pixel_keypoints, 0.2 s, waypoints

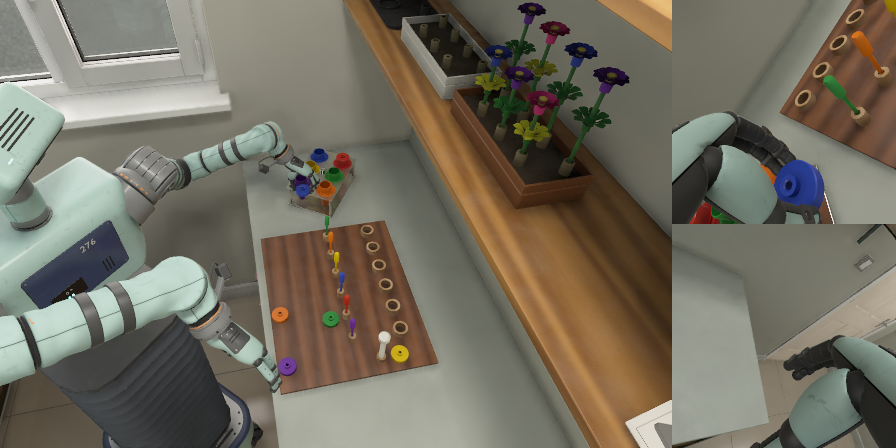R -139 240 772, -1 67 74, 83 41 -37, 81, tips 13 -10 103, 18 89 104, 3 90 105. L -100 -107 1403, -1 68 74, -100 -8 6, 38, tips 13 -12 104, 18 -62 106, 3 -63 105. Base. Camera 1096, 1 -67 -74

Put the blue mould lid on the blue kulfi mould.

R407658499395688499441735500 L473360539467408533481406540t501485498i500510498m500505499 B500500500
